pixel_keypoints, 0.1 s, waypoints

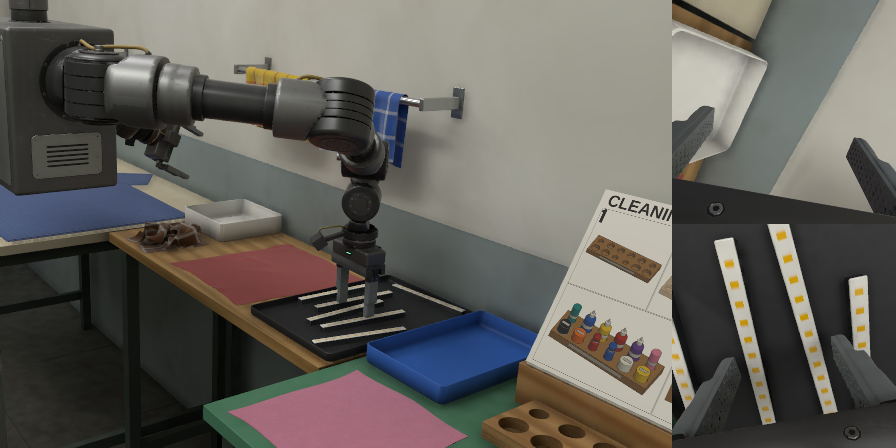R 37 154 1522, -5 96 27, -58 -25 78, 76. L -378 -182 2037, 59 34 73, 27 -94 22, 110. Base. Camera 598, 5 -96 -27

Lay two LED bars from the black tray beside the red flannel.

R522535501533635501504611501 L320366501362361501347429500 B501500500
